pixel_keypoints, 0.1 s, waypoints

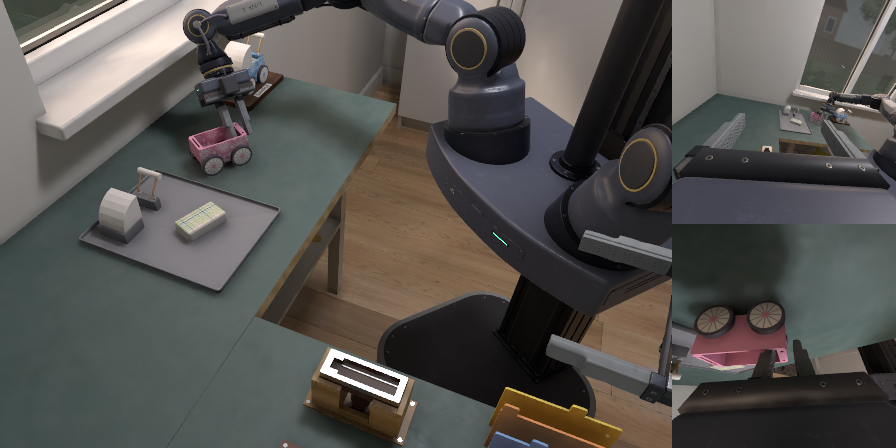R -206 -198 1168, 32 93 18, 83 -37 42, 25. L 214 60 475, -88 -30 38, 47 -70 54, 110. Camera 724, 3 -72 -69

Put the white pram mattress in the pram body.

R383277498394363499412354499 L880680500757523499724694499
